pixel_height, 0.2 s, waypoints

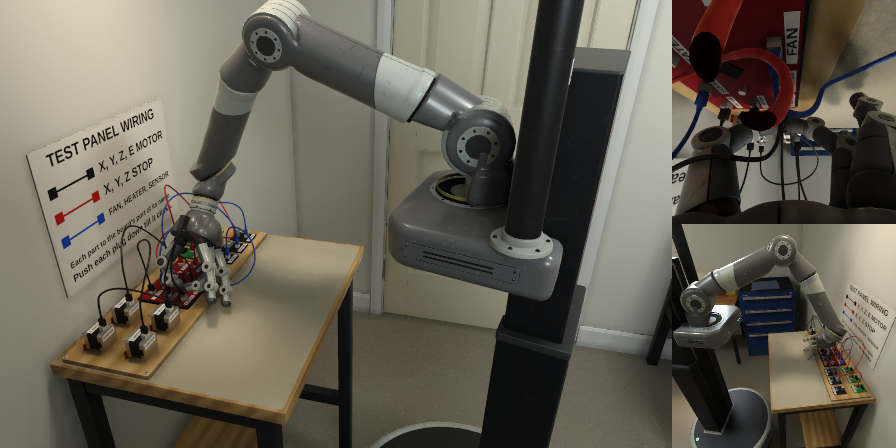R -341 648 969, -20 77 -60, 93 -4 -36, 4, tips 0 -16 159, 30 94 177, 0 12 161, -30 94 177. Base. Camera 694, 0 45 89, 100 1 0

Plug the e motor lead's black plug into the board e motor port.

R182288044505498499496t500510494i500500500m500486491r500500500 B500500500
